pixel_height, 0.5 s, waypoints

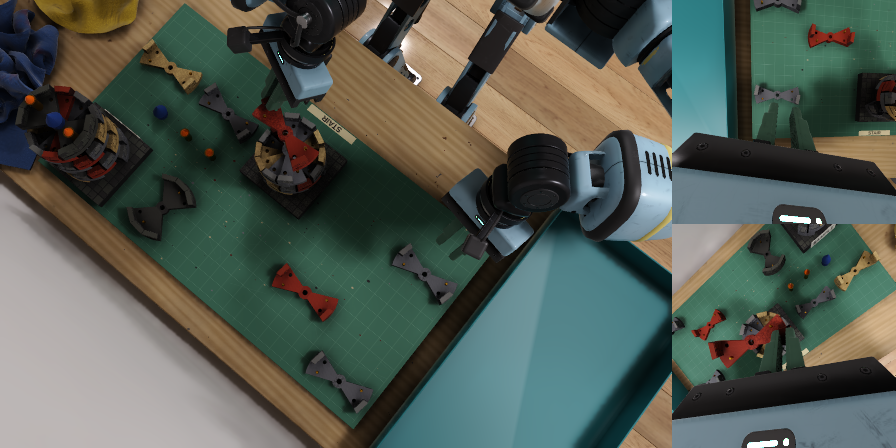R -95 865 340, -39 90 -18, -42 1 91, 7. L 160 919 138, -34 90 -27, -63 -1 78, 18. Base. Camera 1080, -1 98 18, 100 1 0

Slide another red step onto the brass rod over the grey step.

R273101195500500500493 L451244161 B500500500
